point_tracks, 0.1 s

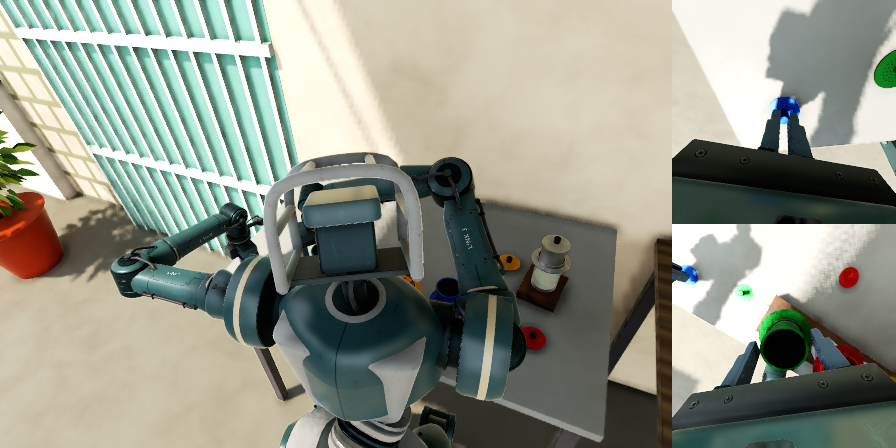R -36 73 1105, 7 62 78, 94 -30 15, 72. L -270 138 1292, 6 77 63, 65 46 -61, 11. Base. Camera 964, -13 -73 -67
0: (316.1, 222.6, 1.011)
1: (304.5, 256.3, 1.098)
2: (337.6, 245.4, 1.112)
10: (239.0, 238.6, 1.216)
11: (249.5, 270.6, 1.282)
12: (244.2, 265.3, 1.302)
base: (0.000, 0.000, 0.000)

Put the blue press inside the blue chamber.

0: (315.6, 218.9, 1.003)
1: (303.9, 253.1, 1.090)
2: (337.2, 242.3, 1.104)
10: (237.5, 233.7, 1.201)
11: (248.0, 265.9, 1.269)
12: (243.2, 261.2, 1.286)
